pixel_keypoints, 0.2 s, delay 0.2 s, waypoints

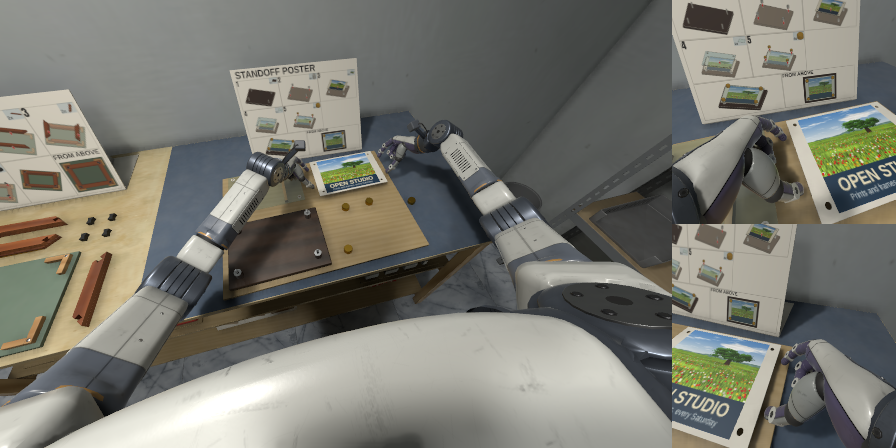R 177 -225 814, -53 58 62, -20 -80 57, 41, tips 15 6 125, 21 88 125, 6 35 72, -9 35 64, -20 36 58. L -97 -160 769, 52 34 78, 33 77 -55, 42, tips 15 -6 124, 21 -88 125, 5 -36 72, -9 -34 63, -20 -35 59. Base. Head -15 56. Camera 584, 0 -56 -83

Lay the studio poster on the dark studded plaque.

R570369508549417507544401506t500500500i500500500m500501499r500500500l501500500 L447402509474438512470424504t500500500i500500500m500500500r500501501l501501501 B500501500 E497499
